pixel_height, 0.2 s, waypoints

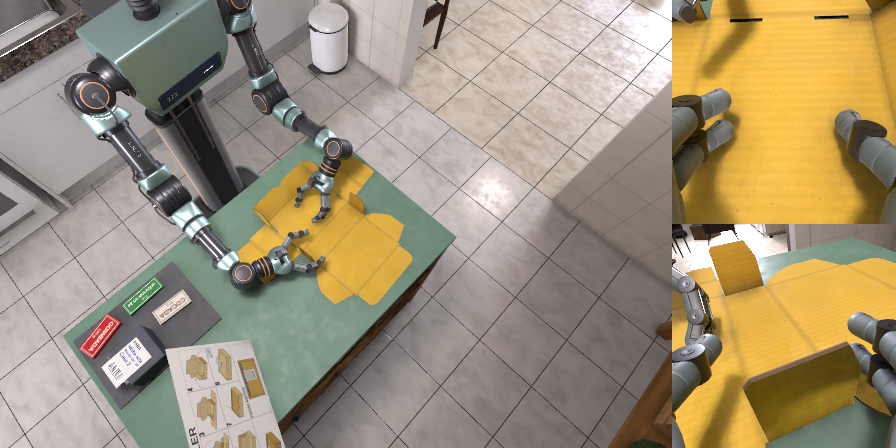R -89 1196 457, 84 24 48, 48 7 -88, 85, tips 0 -52 146, 12 50 147, -12 50 147. L -112 1229 599, -46 65 -60, -74 9 66, 70, tips 0 44 146, 12 -43 147, -12 -43 147. Base. Camera 1251, -1 91 41, 100 1 0

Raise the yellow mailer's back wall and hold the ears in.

R308242068506497501501t500499500i500500500m500501501 L307212003501499496502t500499501i500500500m500496501 B500500500
